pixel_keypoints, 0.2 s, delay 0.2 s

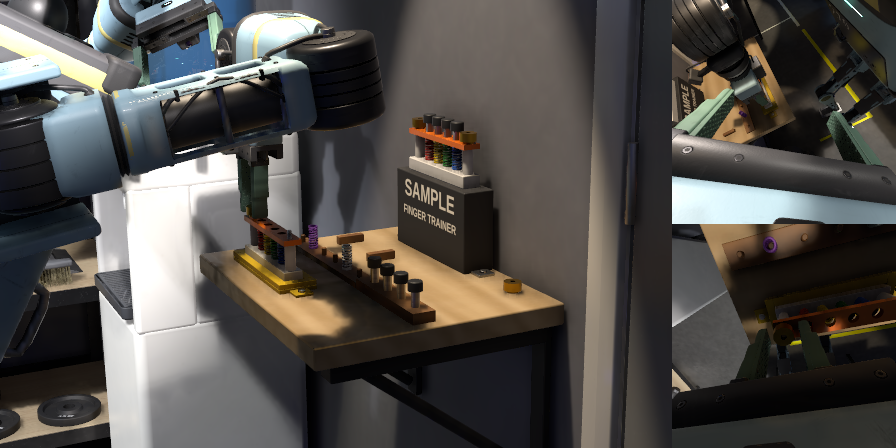R -113 -25 1534, 1 97 25, 42 22 -88, 34. L -224 -228 1609, 15 79 -60, -91 35 24, 110. Camera 443, -2 -97 -25

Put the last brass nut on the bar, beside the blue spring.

R422319492418444494433456491 L339178500
